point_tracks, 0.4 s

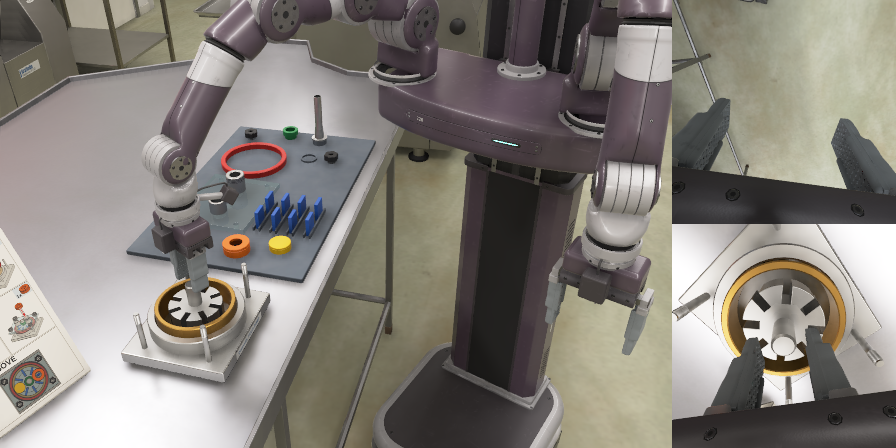R -244 89 1125, 3 83 56, 70 39 -60, 40. L 346 139 906, 4 82 57, 80 31 -51, 94. Base. Camera 1630, -3 -83 -56
0: (179.2, 216.3, 1.058)
1: (180.6, 268.0, 1.143)
2: (200.6, 283.3, 1.107)
10: (606.8, 255.3, 0.838)
11: (632.7, 342.6, 0.877)
12: (549.1, 309.6, 0.935)
base: (0.000, 0.000, 0.000)

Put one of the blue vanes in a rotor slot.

0: (211.3, 192.5, 1.074)
1: (210.5, 247.7, 1.154)
2: (231.7, 257.0, 1.129)
10: (607.4, 254.8, 0.838)
11: (633.2, 342.2, 0.877)
12: (549.5, 309.2, 0.935)
